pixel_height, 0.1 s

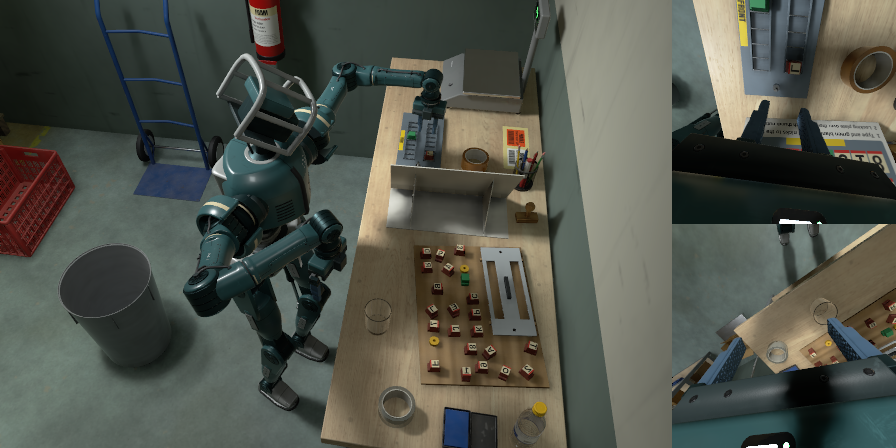R -49 1215 849, 0 100 0, 50 0 87, 110. L 291 1368 1603, 1 100 1, 95 0 -32, 39. Base. Camera 1560, -2 76 65, 100 3 0

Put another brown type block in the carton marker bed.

R328278346 L431131219500506501500 B500500500
